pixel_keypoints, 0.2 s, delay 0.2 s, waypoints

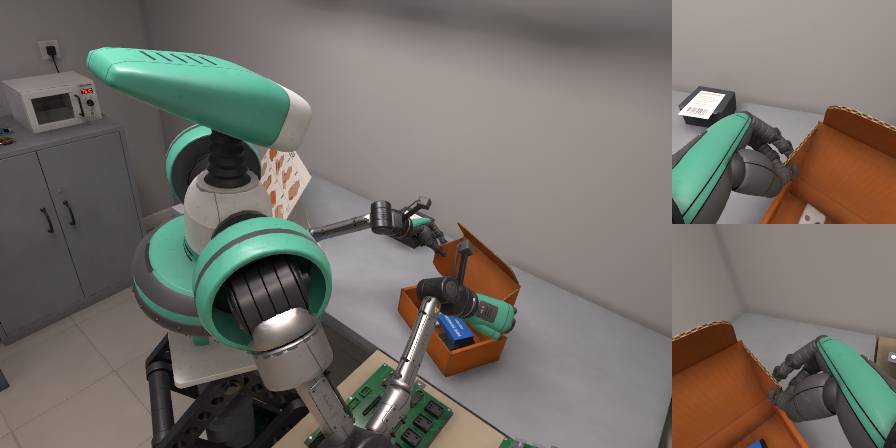R 354 198 967, 34 29 90, 86 29 -41, 0, tips 20 38 124, 27 56 127, 3 46 121, -10 43 56, -22 42 51. L 275 70 1148, 63 74 22, -33 51 -79, 0, tips 19 -40 124, 24 -58 126, 3 -50 123, -10 -43 56, -22 -42 51. Base. Camera 843, 5 -84 -54

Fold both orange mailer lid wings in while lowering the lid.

R628638535636640525645643523t499527487i492482492m503496497r500500500l500500500 L564515480596562487597553486t500475488i496516494m502508496r500500500l501501500 B500500500
